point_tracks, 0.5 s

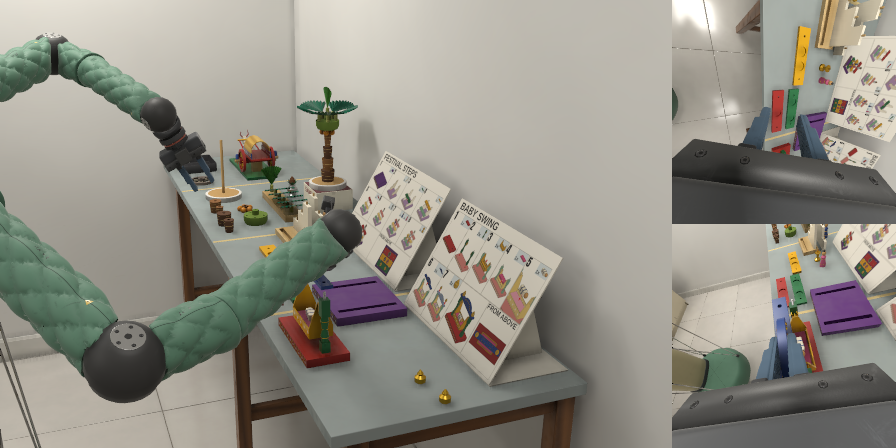R -55 76 1699, -29 29 91, 93 -12 34, 11. L -348 -109 2089, 45 78 44, 87 -49 -2, 38. Base. Camera 867, 0 -94 -33
0: (324.9, 244.0, 1.589)
1: (302.0, 259.9, 1.694)
2: (316.0, 257.9, 1.704)
10: (176.6, 143.0, 2.036)
11: (211.0, 175.5, 2.089)
12: (191.6, 186.5, 2.090)
base: (0.000, 0.000, 0.000)

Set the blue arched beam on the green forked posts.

0: (324.9, 245.7, 1.660)
1: (306.1, 260.4, 1.767)
2: (314.8, 259.2, 1.773)
10: (176.6, 143.1, 2.038)
11: (210.9, 175.5, 2.090)
12: (191.6, 186.5, 2.091)
